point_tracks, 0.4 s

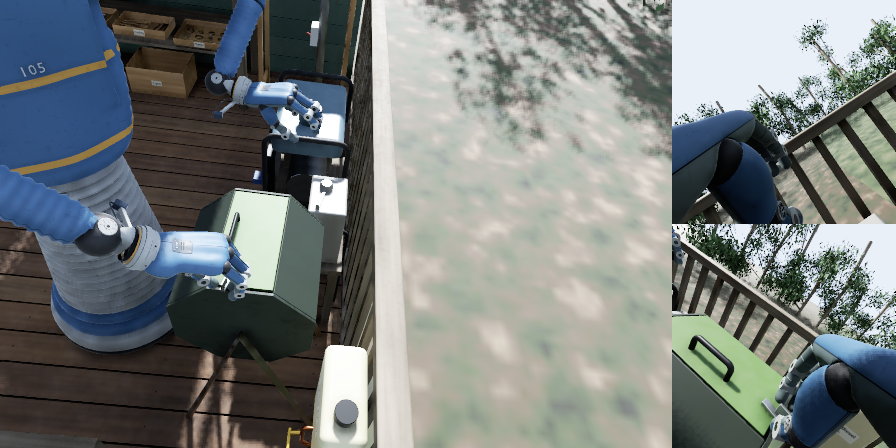R -276 134 1031, 11 60 79, 98 -22 3, 22, tips 27 51 198, 37 100 199, 7 98 199, -22 100 194. L -108 -312 1435, 57 60 55, -81 30 51, 68, tips 27 -28 198, 42 -121 200, 11 -122 200, -18 -65 106. Camera 1320, 11 -65 -75
0: (203.2, 251.3, 0.936)
1: (212.3, 280.4, 1.031)
2: (229.4, 276.5, 1.032)
3: (0.027, 0.051, 0.198)
4: (0.037, 0.100, 0.199)
5: (0.007, 0.098, 0.199)
6: (-0.022, 0.100, 0.194)
10: (279.7, 103.3, 1.369)
11: (292.9, 135.6, 1.458)
12: (313.0, 124.9, 1.413)
13: (0.027, -0.028, 0.198)
14: (0.042, -0.121, 0.200)
15: (0.011, -0.122, 0.200)
16: (-0.018, -0.065, 0.106)

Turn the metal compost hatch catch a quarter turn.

0: (205.9, 249.0, 0.938)
1: (213.0, 279.2, 1.030)
2: (229.7, 279.9, 1.025)
4: (0.037, 0.099, 0.199)
5: (0.007, 0.099, 0.200)
10: (279.7, 103.3, 1.369)
11: (292.9, 135.6, 1.458)
12: (312.9, 124.9, 1.413)
14: (0.042, -0.122, 0.200)
